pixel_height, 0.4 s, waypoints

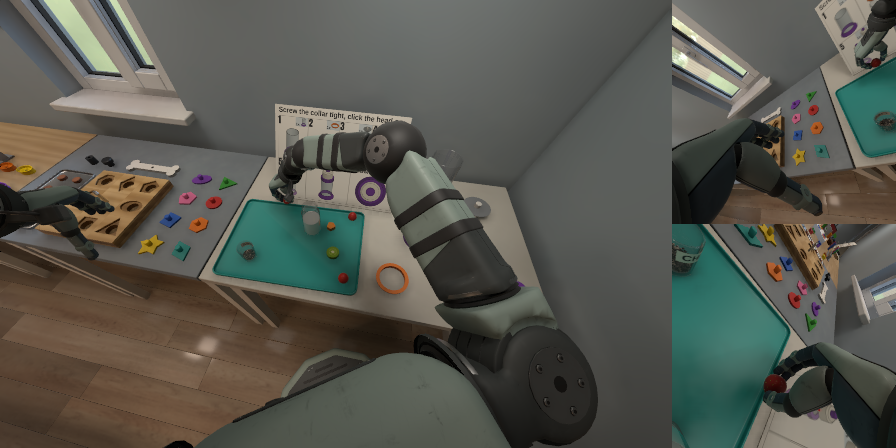R -160 546 496, 16 98 7, -92 12 38, 22, tips 13 22 104, 20 56 105, 6 57 106, -8 35 50. L -401 314 214, 1 100 0, 34 0 -94, 81, tips 13 10 103, 18 -89 104, 3 -89 105, -11 -90 102. Base. Head -20 54. Camera 613, 0 81 59, 100 0 0

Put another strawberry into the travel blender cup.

R325179164499522506485t500505499i500497499m500497499 L098228299500500500500 B500500500
